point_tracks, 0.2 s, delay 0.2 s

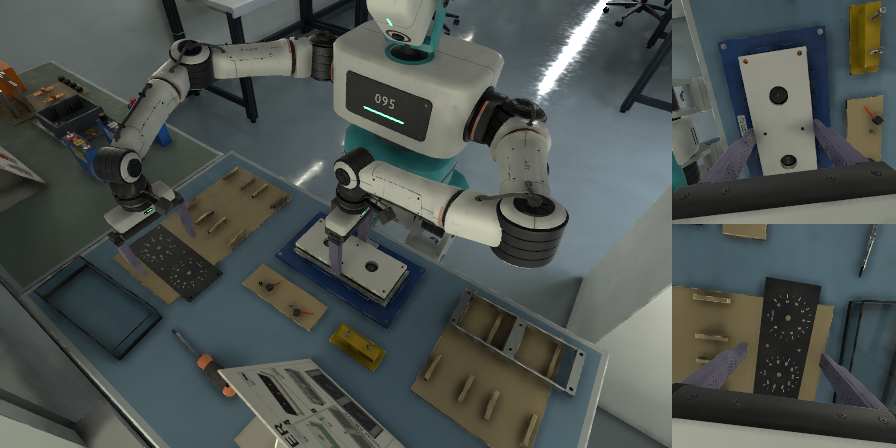R -398 61 872, 0 65 76, -61 60 -52, 128. L 33 67 870, -1 65 76, -58 61 -53, 100. Base. Camera 748, 1 -65 -76
0: (146.2, 215.1, 0.781)
1: (191.1, 229.8, 0.910)
2: (138.0, 270.0, 0.834)
10: (351.1, 217.7, 0.779)
11: (334.0, 268.9, 0.838)
12: (362.9, 235.5, 0.902)
base: (0.000, 0.000, 0.000)

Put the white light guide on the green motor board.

0: (146.2, 215.0, 0.781)
1: (191.1, 229.8, 0.910)
2: (138.0, 269.9, 0.834)
10: (351.0, 220.5, 0.786)
11: (335.5, 269.4, 0.848)
12: (361.3, 239.4, 0.905)
